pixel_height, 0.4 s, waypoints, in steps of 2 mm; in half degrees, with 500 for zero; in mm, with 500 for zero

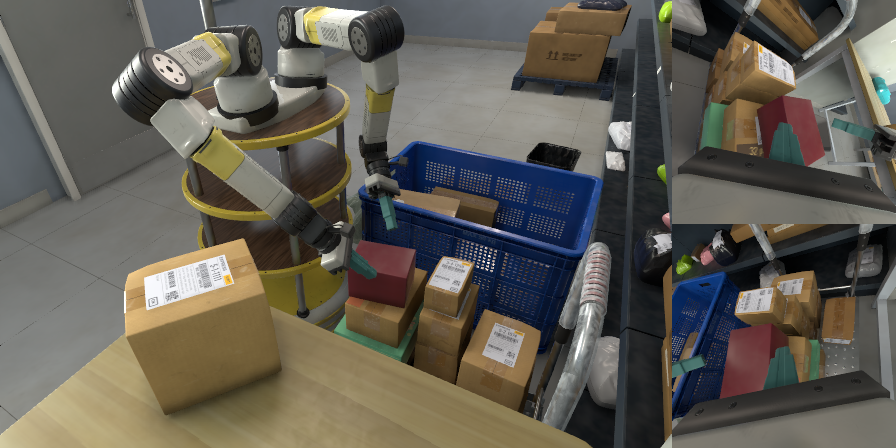R 51 691 777, 62 77 12, -14 27 -95, 0. L 126 695 976, 15 59 -80, -62 -57 -54, 0. Camera 1343, -3 57 82, 100 4 0

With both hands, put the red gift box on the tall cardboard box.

R369277316500500500500 L390232314500500500501
